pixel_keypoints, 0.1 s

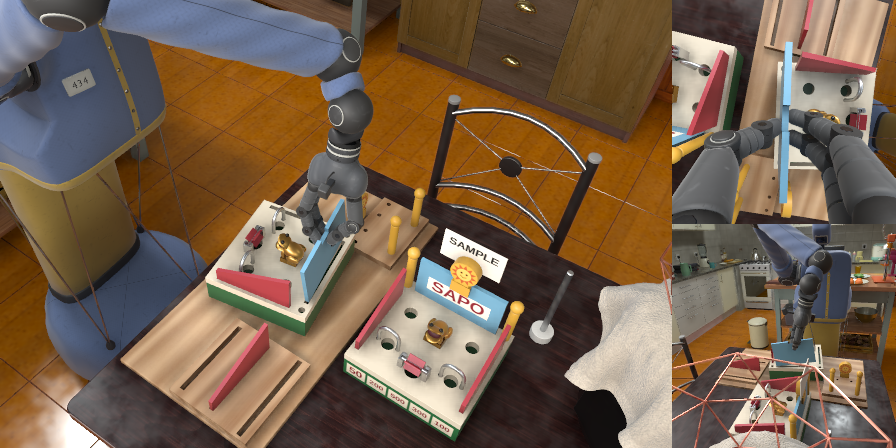R -17 19 1256, -16 80 58, -90 -36 24, 2, tips 0 -12 176, 15 12 178, -15 12 178. Base. Camera 1139, 3 -67 -74

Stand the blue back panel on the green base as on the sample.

R500436500494515501486511499t500521489i500482492m500483493 B500500500
